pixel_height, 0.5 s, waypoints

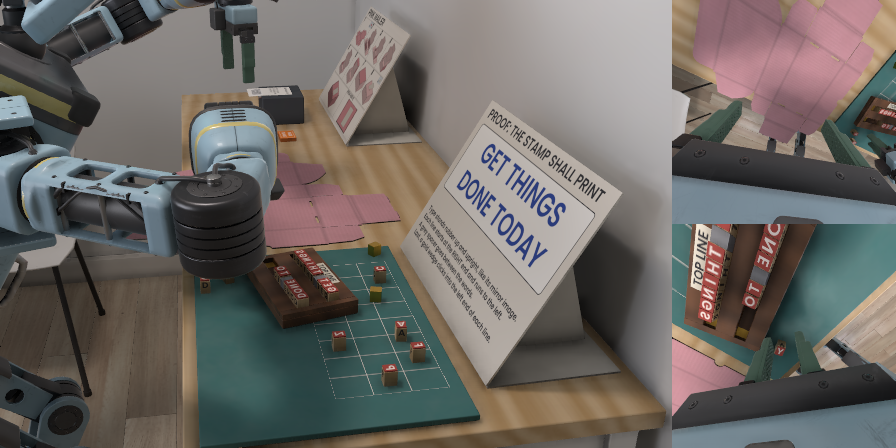R -148 546 1087, 1 100 1, -48 2 -88, 30. L -182 347 1466, 0 100 0, 42 0 -91, 110. Base. Camera 620, 0 41 91, 100 -1 0

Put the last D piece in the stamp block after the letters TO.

R200264056499427500500 L237068273
